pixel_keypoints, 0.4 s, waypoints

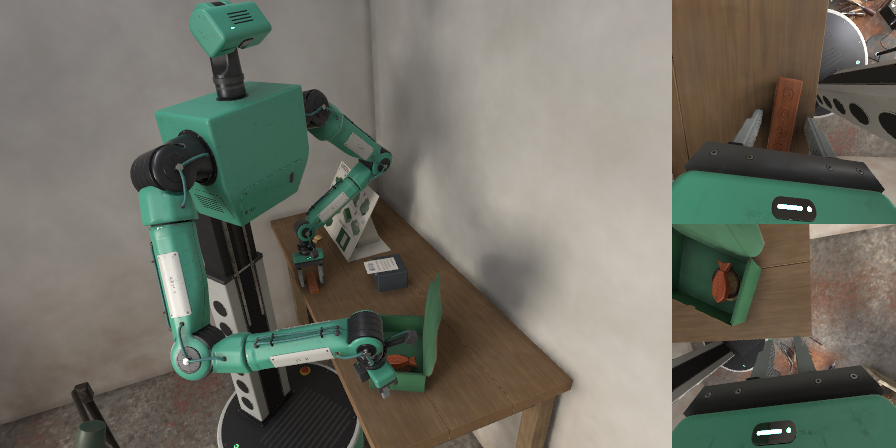R 106 378 1011, 22 75 63, 42 51 -75, 28. L -91 218 1651, 13 94 31, -97 18 -15, 63. Base. Camera 1016, -9 -86 -50

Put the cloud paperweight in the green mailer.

R536697500 L471541500470586502481583498 B500500500
